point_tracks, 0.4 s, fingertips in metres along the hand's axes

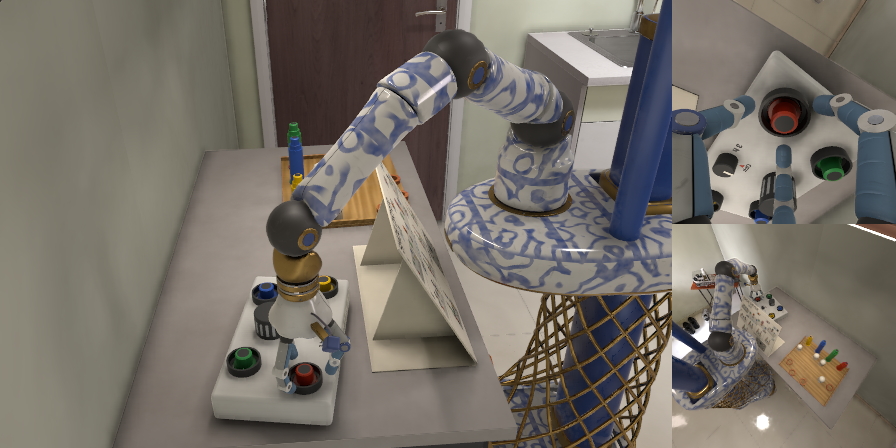R -49 221 933, 3 86 51, -100 3 0, 64, tips 0 -40 146, 34 20 147, -35 20 146. Base. Camera 1552, -3 -86 -51
0: (298.9, 305.1, 0.872)
1: (330.3, 365.6, 0.933)
2: (276.1, 367.3, 0.933)
3 thumb: (0.000, -0.040, 0.146)
4 index: (0.034, 0.020, 0.147)
5 middle: (-0.035, 0.020, 0.146)
base: (0.000, 0.000, 0.000)

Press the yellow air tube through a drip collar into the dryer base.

0: (289.2, 255.1, 0.901)
1: (320.4, 316.9, 0.963)
2: (267.6, 318.8, 0.962)
4 index: (0.035, 0.020, 0.147)
5 middle: (-0.035, 0.019, 0.146)
